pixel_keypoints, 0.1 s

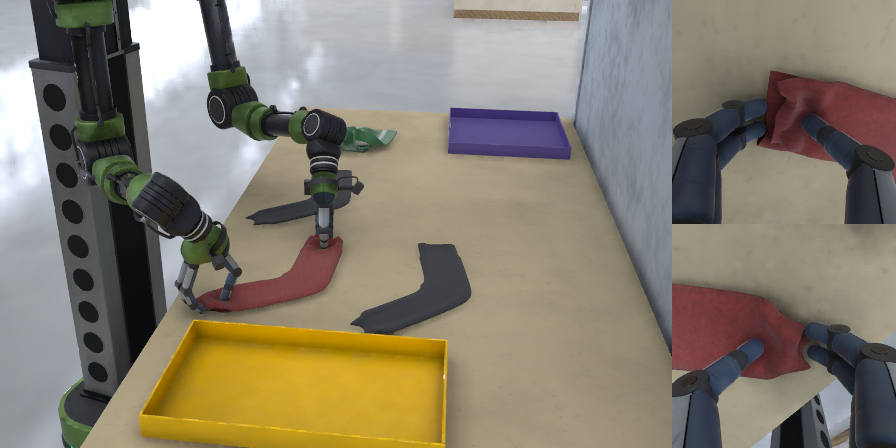R -234 140 1459, 3 89 45, -84 26 -47, 38, tips 0 -27 145, 12 27 146, -12 29 146. L -26 29 1691, 0 92 39, 1 39 -92, 32, tips 0 25 145, 12 -24 147, -12 -24 147. Base. Camera 1571, 0 -90 -43

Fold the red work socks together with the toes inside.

R372528503390604502365618504t500503501i500496501m500497501 L487446498487528501487516497t500496500i500505500m500505500 B500500500
